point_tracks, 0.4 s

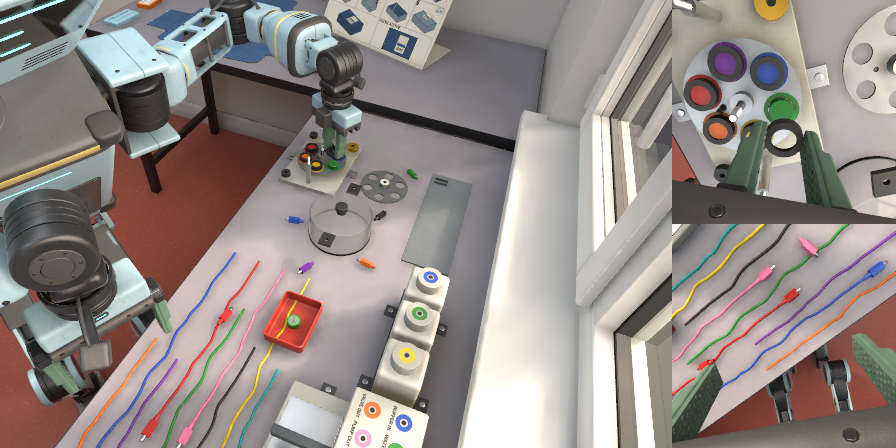R -268 156 563, -6 68 73, -74 46 -49, 110. L -6 -174 1051, -6 69 73, 65 58 -49, 30. Base. Camera 732, 6 -68 -73
0: (84.4, 294.4, 0.475)
1: (166.2, 319.9, 0.595)
2: (63.3, 383.1, 0.531)
10: (335.7, 101.7, 0.964)
11: (339.5, 152.9, 1.039)
12: (325.5, 142.2, 1.063)
base: (0.000, 0.000, 0.000)

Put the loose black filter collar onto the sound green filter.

0: (84.5, 294.5, 0.475)
1: (166.3, 320.1, 0.595)
2: (63.3, 383.2, 0.531)
10: (335.1, 107.3, 0.981)
11: (338.1, 156.4, 1.058)
12: (326.3, 147.4, 1.079)
